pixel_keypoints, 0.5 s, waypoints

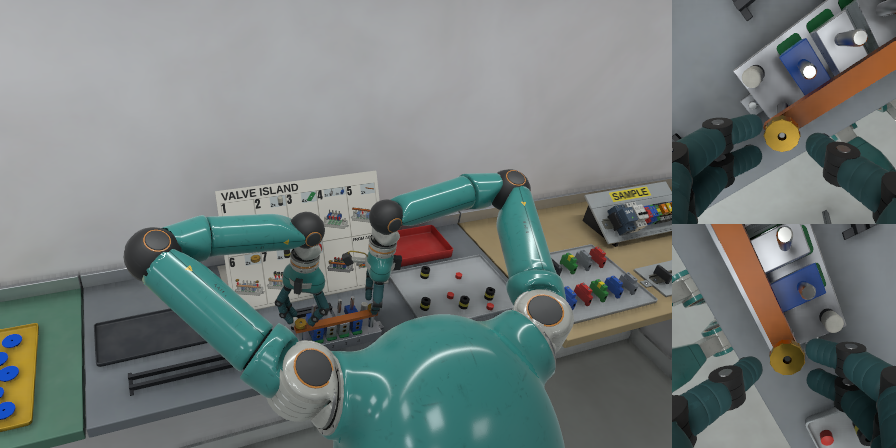R 88 178 1294, -7 82 56, 1 -56 83, 29, tips 0 -23 146, 12 22 146, -12 23 147. L -75 204 1239, -7 82 56, 95 23 -20, 29, tips 0 23 145, 12 -22 147, -12 -22 147. Base. Camera 982, 7 -82 -57

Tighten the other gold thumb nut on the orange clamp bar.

R544553501546618512529610490t500500500i500500500m500500500 L466573501472628517457645484t500500500i500500500m500501500 B500500500
